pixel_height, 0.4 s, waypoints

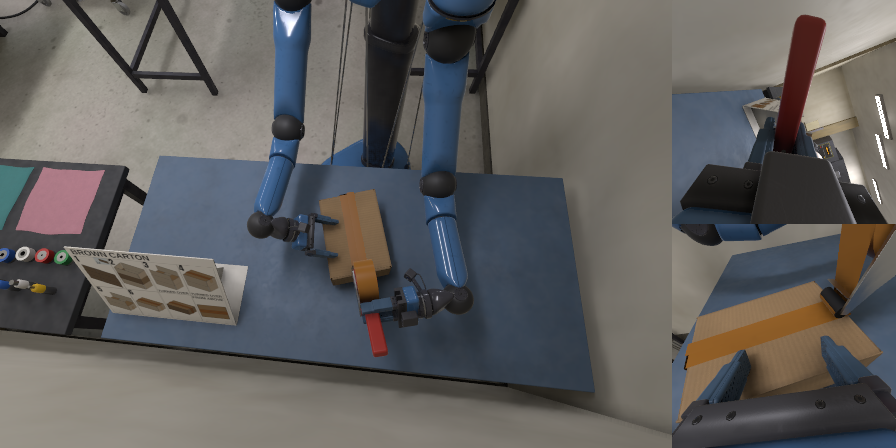R -66 945 299, 85 53 -2, -3 0 -100, 94. L 25 827 69, -99 0 -15, -8 -85 53, 26. Base. Camera 1067, -6 94 34, 100 6 0

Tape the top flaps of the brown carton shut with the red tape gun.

R332238114501500501500 L366317235501500500474 B500500500
